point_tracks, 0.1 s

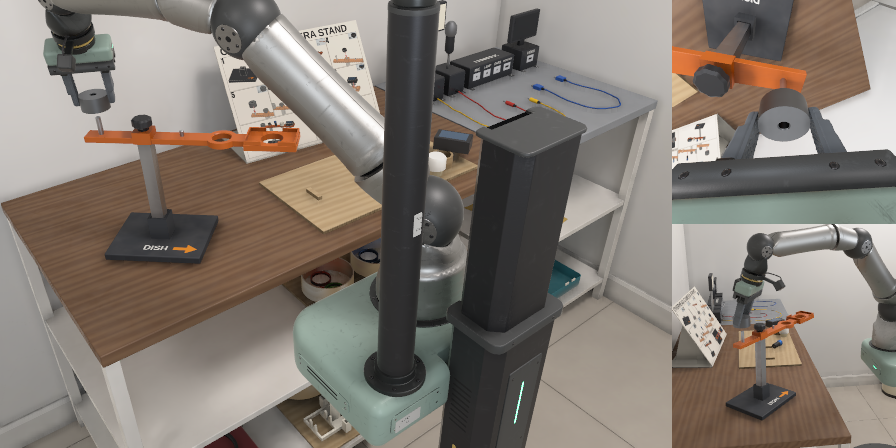R -456 -240 1234, -5 62 78, -98 13 -16, 52. Base. Camera 809, -1 -83 -56
0: (75.8, 42.2, 1.141)
1: (112.4, 93.8, 1.240)
2: (72.5, 97.5, 1.228)
base: (0.000, 0.000, 0.000)

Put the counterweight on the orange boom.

0: (76.7, 45.8, 1.143)
1: (110.3, 97.2, 1.242)
2: (76.1, 100.5, 1.232)
